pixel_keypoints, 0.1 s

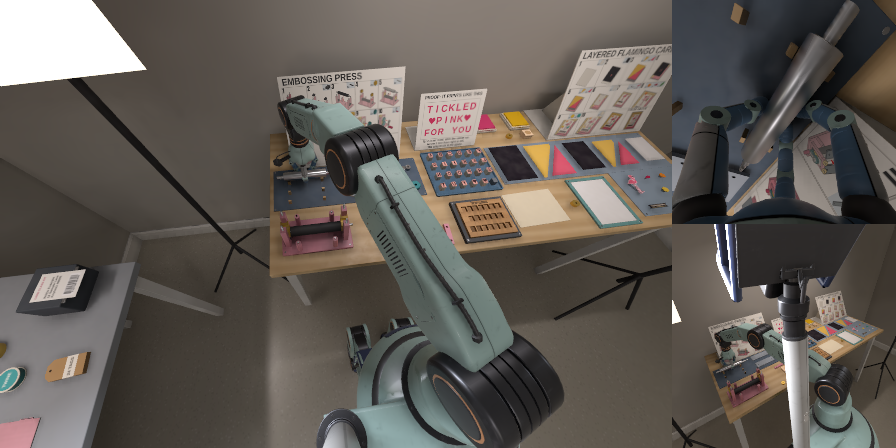R -114 -187 868, 0 48 88, -14 -87 47, 28, tips 0 -28 147, 15 12 147, -15 12 147. Base. Camera 694, 0 -48 -88

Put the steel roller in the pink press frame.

R463382460468425469468415461t500524489i495483494m506485494
